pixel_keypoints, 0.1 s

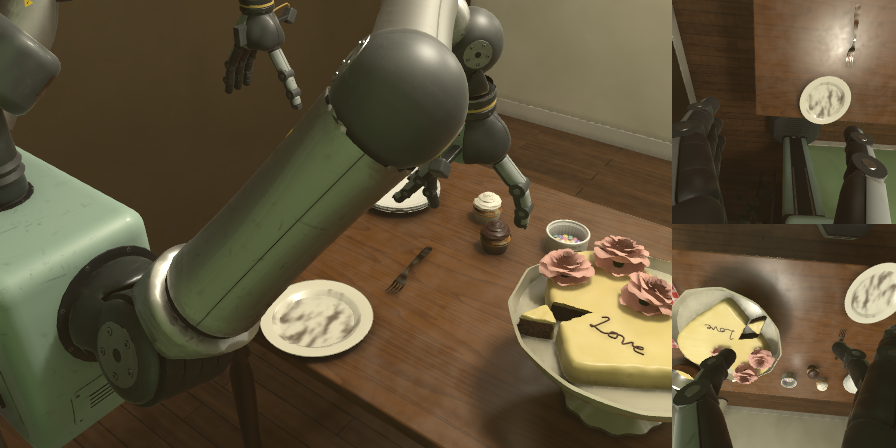R 185 -23 908, 16 78 61, -85 -21 48, 105, tips 0 -63 146, 23 101 131, 0 60 147, -23 101 131. L -128 -243 1244, 4 83 56, 76 34 -55, 126, tips 0 76 145, 23 -74 147, 0 -74 147, -23 -74 147. Camera 891, -4 -83 -56

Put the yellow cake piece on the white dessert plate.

R636375495687488508606476495t500506499i500501498m500489499r500501498 L423203500458315500402287500
